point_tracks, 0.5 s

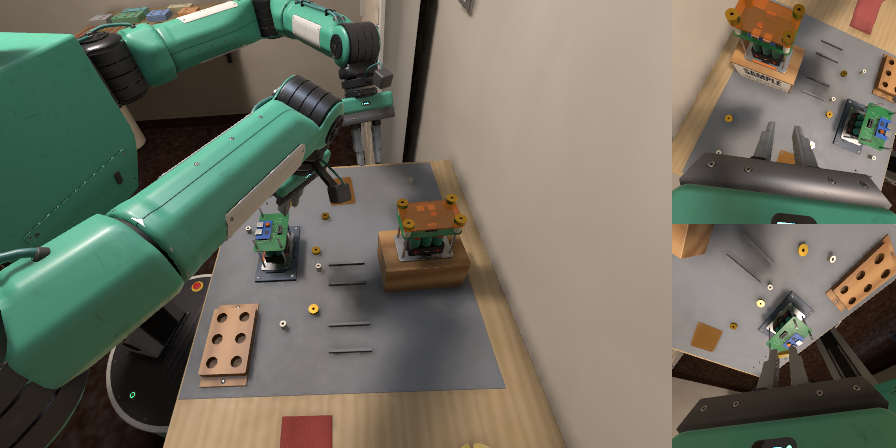R -86 -37 575, -24 49 84, -61 59 -53, 15. L 69 -137 657, 16 92 37, -97 22 -12, 26. Base. Camera 592, -7 -66 -75
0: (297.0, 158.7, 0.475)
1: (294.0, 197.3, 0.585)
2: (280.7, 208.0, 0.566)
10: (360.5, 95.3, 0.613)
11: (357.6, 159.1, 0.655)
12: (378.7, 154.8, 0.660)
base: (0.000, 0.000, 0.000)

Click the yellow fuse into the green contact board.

0: (266.4, 160.7, 0.535)
1: (275.7, 206.1, 0.632)
2: (272.6, 213.3, 0.619)
10: (403.9, 98.9, 0.672)
11: (393.1, 153.3, 0.742)
12: (411.6, 149.8, 0.747)
